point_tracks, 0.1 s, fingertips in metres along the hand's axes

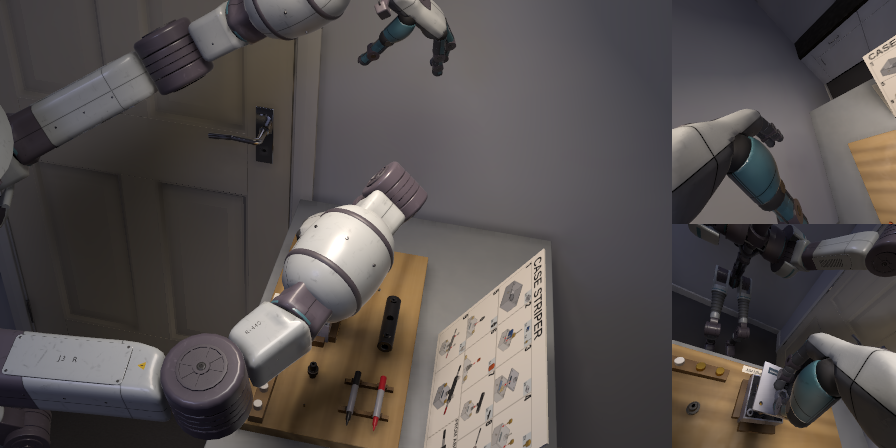R -26 96 1477, -5 78 63, -88 -33 34, 10, tips 22 38 153, 34 69 154, 8 69 154. L 123 -301 1470, -27 52 81, -95 -4 -30, 119, tips 21 14 152, 30 -130 154, 6 -130 154. Base. Camera 1157, 6 -78 -63
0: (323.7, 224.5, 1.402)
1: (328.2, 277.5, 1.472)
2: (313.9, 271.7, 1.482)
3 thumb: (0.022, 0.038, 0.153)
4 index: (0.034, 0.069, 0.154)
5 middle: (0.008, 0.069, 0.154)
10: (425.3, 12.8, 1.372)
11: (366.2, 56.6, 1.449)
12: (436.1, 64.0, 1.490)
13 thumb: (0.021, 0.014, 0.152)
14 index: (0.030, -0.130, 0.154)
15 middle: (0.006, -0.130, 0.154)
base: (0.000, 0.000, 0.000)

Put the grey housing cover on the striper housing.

0: (323.5, 226.2, 1.407)
1: (324.5, 277.9, 1.479)
2: (314.9, 274.4, 1.485)
3 thumb: (0.024, 0.060, 0.146)
4 index: (0.031, 0.058, 0.150)
5 middle: (0.008, 0.059, 0.149)
10: (425.2, 12.7, 1.372)
11: (366.1, 56.5, 1.449)
12: (436.0, 63.9, 1.490)
13 thumb: (0.021, 0.013, 0.152)
